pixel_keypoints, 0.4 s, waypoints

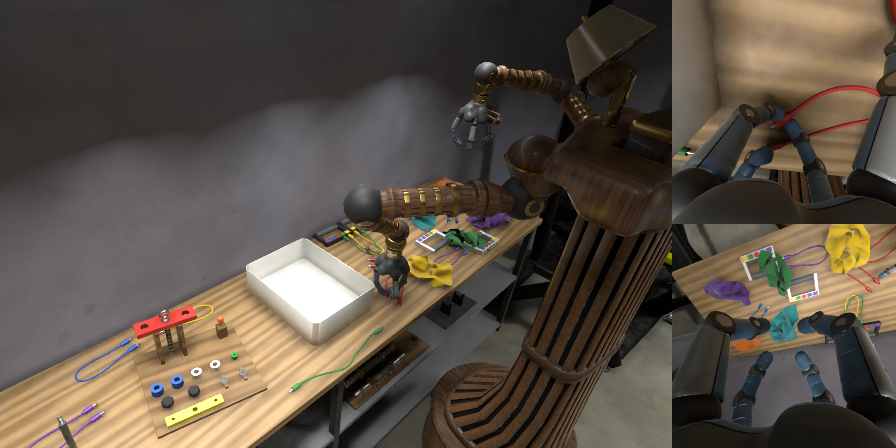R 536 -322 1816, -4 80 60, -96 -20 20, 60, tips 0 -40 179, 40 0 179, 0 39 179, -39 0 179. L 201 259 1744, -6 84 55, -15 -55 82, 163, tips 0 149 154, 13 0 178, 0 -34 132, -16 0 179. Base. Camera 1170, 5 -84 -54

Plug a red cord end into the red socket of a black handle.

R638337500643382499619377501t500500500i500500500m500500499r500500500 L555559496545572499558622493t500500500i492500495m500500500r505500499 B500500500
